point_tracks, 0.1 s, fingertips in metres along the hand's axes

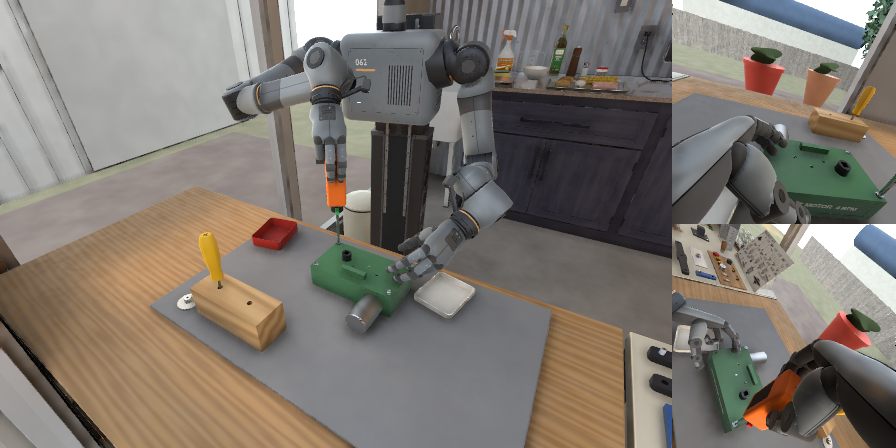R 0 -113 738, 3 85 53, 2 53 -85, 36, tips 17 20 124, 26 72 124, 6 72 125, -14 42 57. L 138 75 747, -73 41 55, 33 -49 81, 80, tips 17 1 123, 28 -95 125, 6 -95 124, -13 -41 67. Camera 548, -4 -85 -53
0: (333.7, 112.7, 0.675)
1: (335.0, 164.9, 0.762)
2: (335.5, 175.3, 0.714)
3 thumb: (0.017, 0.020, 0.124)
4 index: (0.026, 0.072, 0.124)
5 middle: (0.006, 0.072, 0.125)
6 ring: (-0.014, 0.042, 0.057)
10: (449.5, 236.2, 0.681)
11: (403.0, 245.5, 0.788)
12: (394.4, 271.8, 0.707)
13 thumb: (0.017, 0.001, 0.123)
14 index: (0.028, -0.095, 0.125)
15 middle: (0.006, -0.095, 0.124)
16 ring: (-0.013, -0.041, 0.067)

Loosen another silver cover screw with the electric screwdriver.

0: (333.2, 115.7, 0.676)
1: (334.7, 168.8, 0.757)
2: (335.0, 176.5, 0.722)
3 thumb: (0.020, 0.051, 0.114)
4 index: (0.025, 0.057, 0.120)
5 middle: (0.006, 0.056, 0.119)
6 ring: (-0.013, 0.042, 0.057)
10: (449.2, 238.8, 0.682)
11: (403.0, 247.0, 0.789)
12: (394.4, 274.4, 0.709)
13 thumb: (0.017, 0.002, 0.124)
15 middle: (0.006, -0.097, 0.125)
